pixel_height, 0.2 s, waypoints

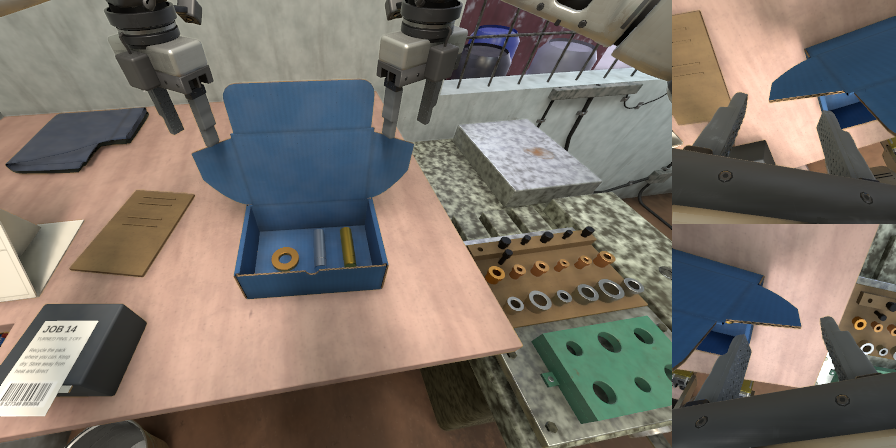R 113 225 413, 0 100 0, 83 0 56, 65. L -219 224 386, 0 100 0, 88 0 -47, 65. Base. Head 0 49. Camera 470, 0 75 66, 100 0 0

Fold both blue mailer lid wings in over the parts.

R405135222501500500490 L196145222502500500490 B500500500
